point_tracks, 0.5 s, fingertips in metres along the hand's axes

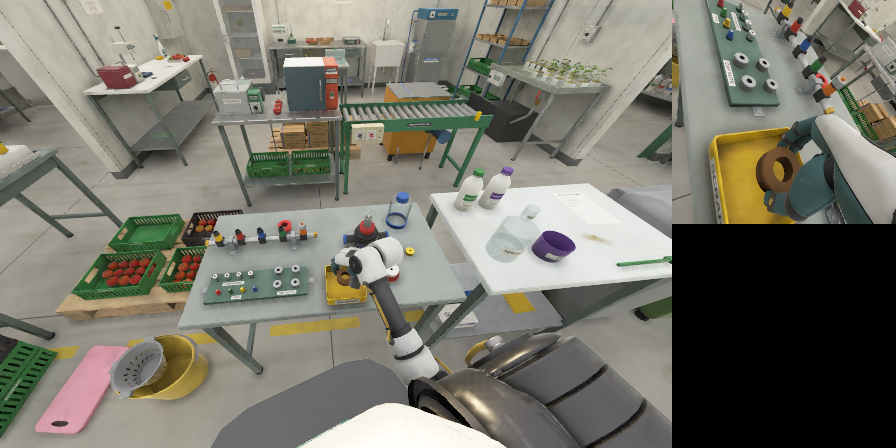R 30 171 738, 0 70 72, -78 -45 43, 49, tips 14 14 124, 24 78 125, 6 78 125, -10 43 56, -22 42 51. Base. Head -22 46. Camera 685, 0 -69 -72
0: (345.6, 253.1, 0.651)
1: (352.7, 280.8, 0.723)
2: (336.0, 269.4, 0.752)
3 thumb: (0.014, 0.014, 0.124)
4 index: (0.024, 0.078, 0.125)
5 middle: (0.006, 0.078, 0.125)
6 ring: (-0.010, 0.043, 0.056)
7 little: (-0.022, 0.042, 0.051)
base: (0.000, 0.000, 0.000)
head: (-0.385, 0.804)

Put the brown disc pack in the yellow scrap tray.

0: (345.0, 259.8, 0.680)
1: (350.2, 284.6, 0.754)
2: (337.6, 275.8, 0.778)
3 thumb: (0.015, 0.036, 0.120)
4 index: (0.023, 0.067, 0.123)
5 middle: (0.005, 0.065, 0.122)
7 little: (-0.021, 0.042, 0.051)
